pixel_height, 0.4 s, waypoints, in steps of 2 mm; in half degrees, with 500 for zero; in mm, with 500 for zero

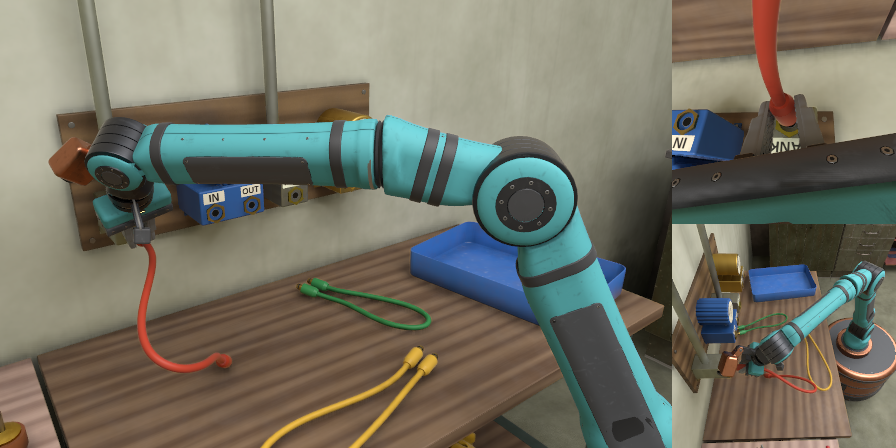R -347 377 901, -18 81 56, -81 20 -55, 24. Camera 1392, 0 37 93, 100 1 0

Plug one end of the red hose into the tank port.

R137233507502499500478
